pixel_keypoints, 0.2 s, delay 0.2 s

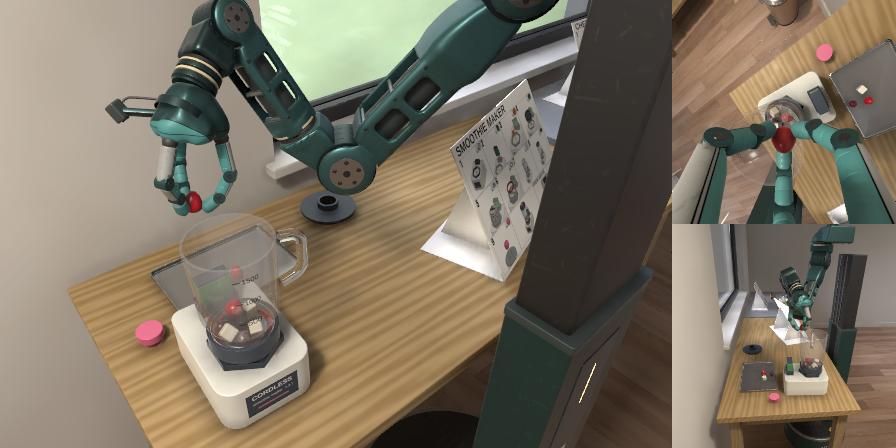R -200 -31 733, -9 91 40, 42 -33 85, 22, tips 0 -19 151, 16 9 152, -18 10 152. Base. Camera 742, -2 -81 -59

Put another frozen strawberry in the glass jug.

R389382500375518477386512463t500501500i498498499m502498499 B500500500
